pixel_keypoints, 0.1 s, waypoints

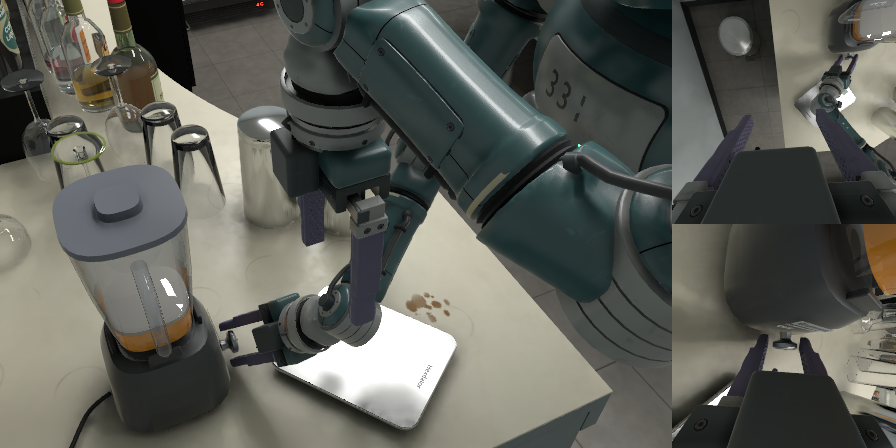R -139 162 920, -67 26 69, -32 -95 5, 39. L 0 34 526, 0 72 69, -42 -63 65, 80. Camera 797, 0 -72 -69

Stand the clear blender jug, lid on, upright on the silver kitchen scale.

R461649488412702489399639489 L500380501
